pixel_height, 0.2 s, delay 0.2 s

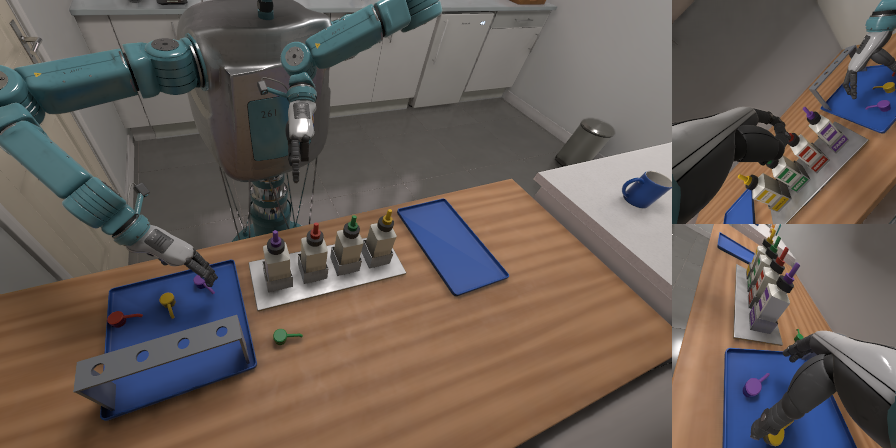R -268 619 386, 3 100 8, 94 0 -34, 96, tips 15 -12 123, 24 106 124, 6 106 125. L -41 467 588, 4 98 -21, -19 21 96, 0, tips 33 -78 94, 29 -110 121, 5 -40 64. Base. Camera 710, 7 75 66, 100 -10 0

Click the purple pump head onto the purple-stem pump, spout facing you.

R190268086498535502470t500521501i500481501m500483500 Lt500500501i500499500m500500500 B500500500
